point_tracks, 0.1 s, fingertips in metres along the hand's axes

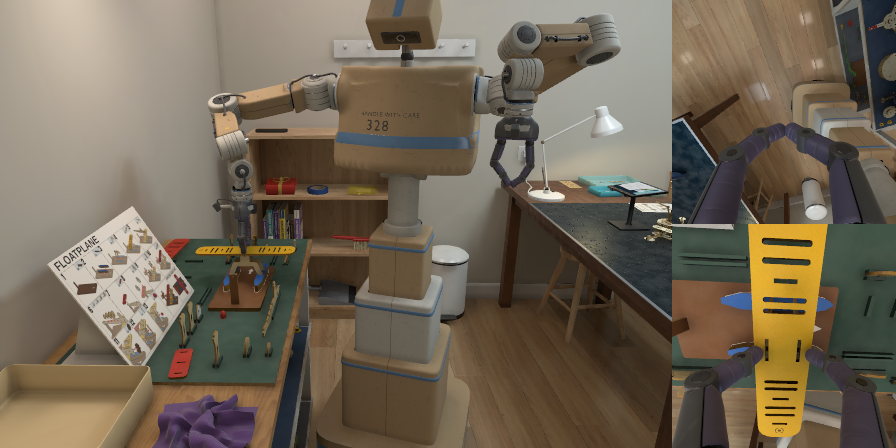R -273 65 1537, 1 95 31, 3 -32 95, 44, tips 0 -30 145, 0 31 147. L 403 -99 1169, 1 95 31, -94 -10 32, 0, tips 0 9 145, 0 -5 146. Base. Camera 667, -1 -95 -31
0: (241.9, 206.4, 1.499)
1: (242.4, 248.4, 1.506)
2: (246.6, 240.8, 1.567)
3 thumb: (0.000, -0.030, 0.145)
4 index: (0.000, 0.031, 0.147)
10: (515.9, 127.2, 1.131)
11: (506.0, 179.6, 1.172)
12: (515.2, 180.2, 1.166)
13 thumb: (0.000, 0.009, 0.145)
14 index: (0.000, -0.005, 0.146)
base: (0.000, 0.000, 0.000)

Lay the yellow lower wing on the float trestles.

0: (241.8, 207.0, 1.498)
1: (242.8, 248.1, 1.512)
2: (246.0, 242.3, 1.559)
3 thumb: (0.000, 0.001, 0.133)
4 index: (0.000, -0.015, 0.124)
10: (515.9, 127.2, 1.131)
11: (506.0, 179.5, 1.172)
12: (515.2, 180.1, 1.166)
13 thumb: (0.000, 0.006, 0.144)
14 index: (0.000, -0.001, 0.144)
